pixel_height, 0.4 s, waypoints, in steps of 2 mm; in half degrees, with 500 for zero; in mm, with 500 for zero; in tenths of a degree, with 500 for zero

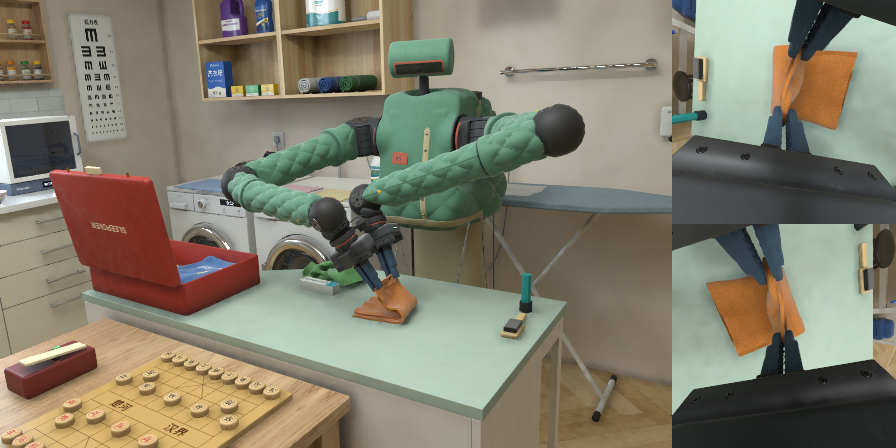R 72 488 1341, 53 85 -8, 73 -49 -48, 4. L 119 488 1411, 28 85 -45, -73 49 48, 7. Base. Camera 1375, -1 24 97, 100 5 0

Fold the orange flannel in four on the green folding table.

R388274458508500514499 L403264458509500513498 B500500500
